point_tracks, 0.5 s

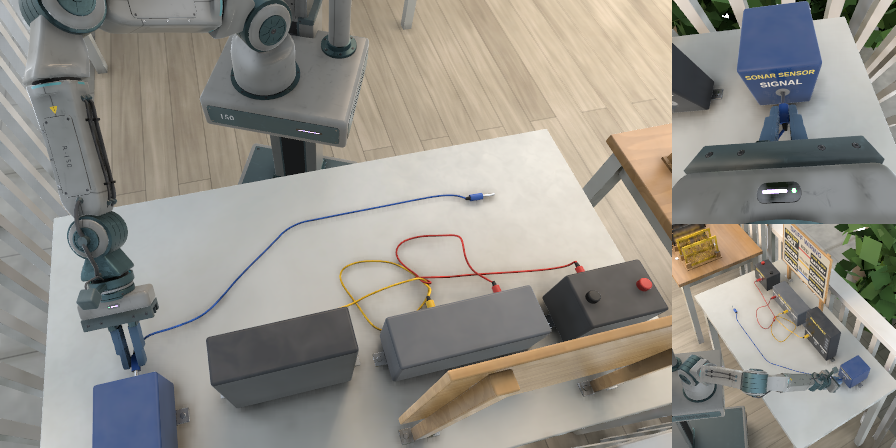R -346 231 805, 17 96 21, -97 20 -13, 13. Base. Camera 875, 2 -49 -87
0: (114.5, 292.9, 0.779)
1: (143.1, 355.9, 0.807)
2: (123.0, 360.4, 0.802)
base: (0.000, 0.000, 0.000)

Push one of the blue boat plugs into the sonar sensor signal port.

0: (115.0, 306.7, 0.767)
1: (139.8, 371.1, 0.794)
2: (127.7, 373.9, 0.791)
base: (0.000, 0.000, -0.001)
